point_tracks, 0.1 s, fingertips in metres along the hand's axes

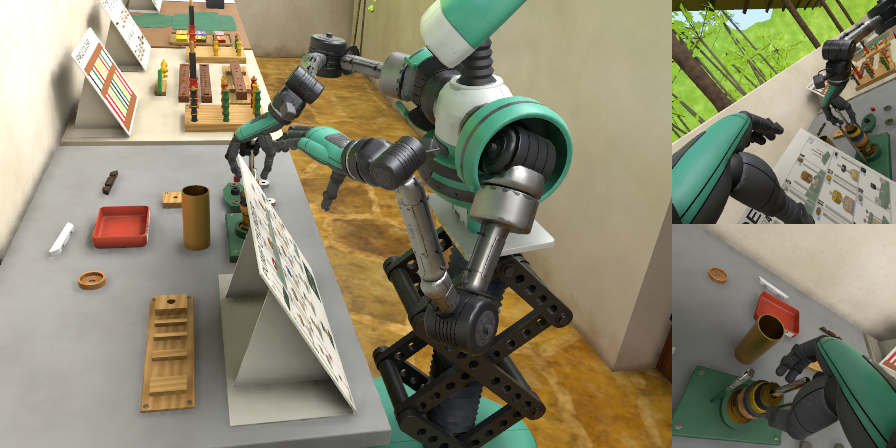R -180 -110 1385, -6 89 45, -100 -9 4, 37, tips 15 21 124, 23 73 125, 6 73 125, -10 40 66, -22 39 59. L -44 -82 1061, -46 48 75, 49 84 -23, 96, tips 15 12 123, 21 -106 124, 4 -106 125, -13 -107 122, -28 -104 102. Base. Camera 1536, 7 -89 -46
0: (250.9, 117.5, 1.331)
1: (264.0, 172.6, 1.384)
2: (237.6, 170.3, 1.386)
3 thumb: (0.015, 0.021, 0.124)
4 index: (0.023, 0.073, 0.125)
5 middle: (0.006, 0.073, 0.125)
6 ring: (-0.010, 0.040, 0.066)
7 little: (-0.022, 0.039, 0.059)
10: (342.0, 130.3, 0.971)
11: (325.4, 202.4, 1.047)
12: (291.2, 144.3, 1.074)
13 thumb: (0.015, 0.012, 0.123)
14 index: (0.021, -0.106, 0.124)
15 middle: (0.004, -0.106, 0.125)
16 ring: (-0.013, -0.107, 0.122)
17 little: (-0.028, -0.104, 0.102)
base: (0.000, 0.000, 0.000)

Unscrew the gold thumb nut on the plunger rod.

0: (250.7, 118.6, 1.332)
1: (264.0, 173.6, 1.385)
2: (237.4, 171.4, 1.387)
3 thumb: (0.015, 0.020, 0.124)
7 little: (-0.021, 0.039, 0.060)
10: (342.1, 130.3, 0.971)
11: (325.4, 202.4, 1.047)
12: (291.3, 144.3, 1.074)
